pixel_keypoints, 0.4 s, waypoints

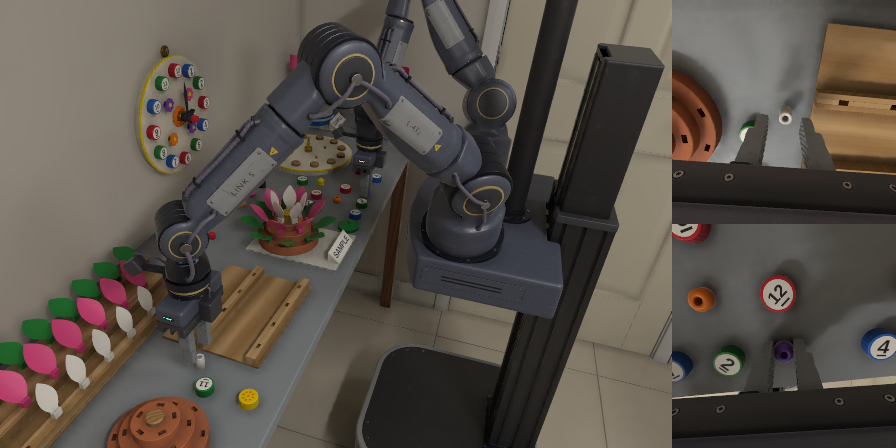R 78 -91 1404, -4 85 53, 34 -49 80, 18. L -225 198 857, -4 85 53, 34 -49 80, 32. Base. Camera 680, 4 -85 -53

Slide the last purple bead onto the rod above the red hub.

R537311473532380480533376469 L353594500 B500500500
